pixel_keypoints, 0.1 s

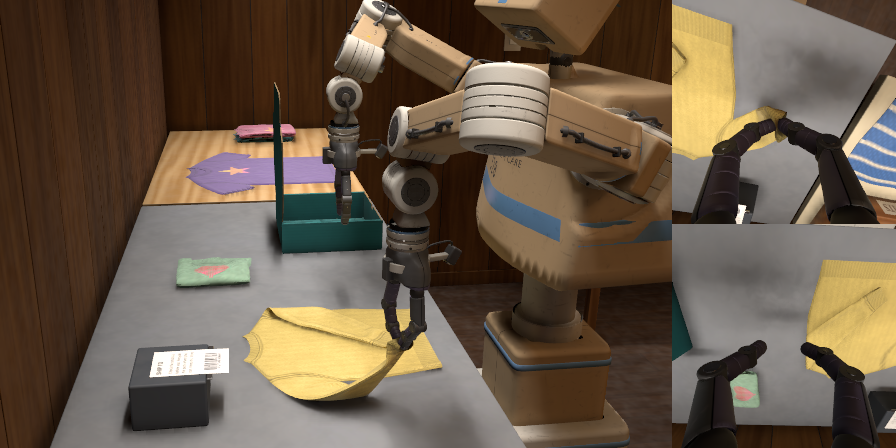R 14 -22 1483, -1 95 31, 13 31 -94, 39, tips 0 -28 146, 0 27 146. L 100 171 1097, 0 95 31, 44 28 -85, 0, tips 0 0 144, 0 -16 144. Base. Camera 628, 0 -95 -32

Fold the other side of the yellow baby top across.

R506394500504477498508488502t500499500i500500500 L565535519565652518560644518t500477484i500536480 B500500500
